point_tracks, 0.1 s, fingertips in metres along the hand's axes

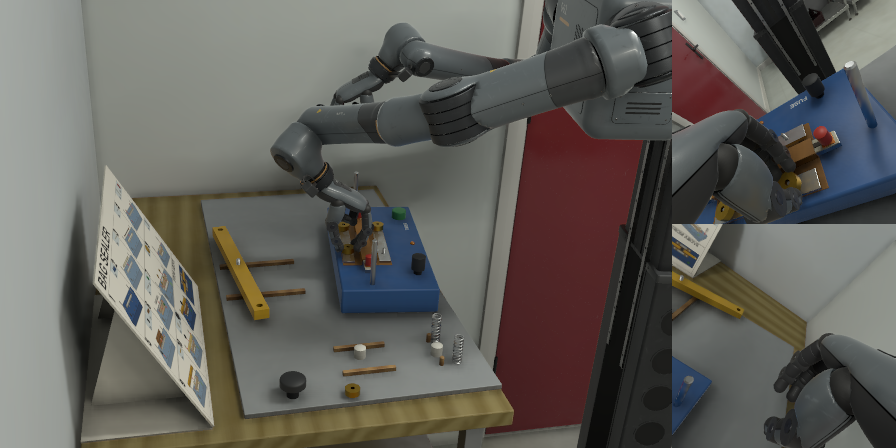R 34 -202 1862, -4 90 44, -100 -2 -4, 27, tips 17 25 123, 25 68 124, 6 69 124, -13 40 66. L 23 37 1637, -4 90 43, -95 10 -29, 17, tips 17 -30 123, 25 -63 124, 6 -64 124, -13 -42 57. Base. Camera 840, 3 -90 -44
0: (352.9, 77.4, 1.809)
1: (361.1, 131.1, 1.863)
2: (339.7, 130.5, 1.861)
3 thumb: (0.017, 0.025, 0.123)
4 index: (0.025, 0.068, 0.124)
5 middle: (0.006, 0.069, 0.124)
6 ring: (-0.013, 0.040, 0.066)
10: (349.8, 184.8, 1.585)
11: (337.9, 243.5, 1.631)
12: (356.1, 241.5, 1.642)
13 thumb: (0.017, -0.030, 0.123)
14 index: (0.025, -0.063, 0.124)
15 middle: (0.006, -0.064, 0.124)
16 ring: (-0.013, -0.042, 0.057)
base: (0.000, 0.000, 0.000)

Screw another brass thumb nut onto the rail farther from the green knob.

0: (353.1, 77.3, 1.809)
1: (361.3, 131.0, 1.863)
2: (339.8, 130.4, 1.861)
4 index: (0.025, 0.069, 0.124)
10: (350.4, 183.5, 1.586)
11: (339.5, 243.4, 1.627)
12: (355.7, 238.8, 1.647)
13 thumb: (0.017, -0.029, 0.123)
14 index: (0.025, -0.065, 0.124)
15 middle: (0.006, -0.066, 0.124)
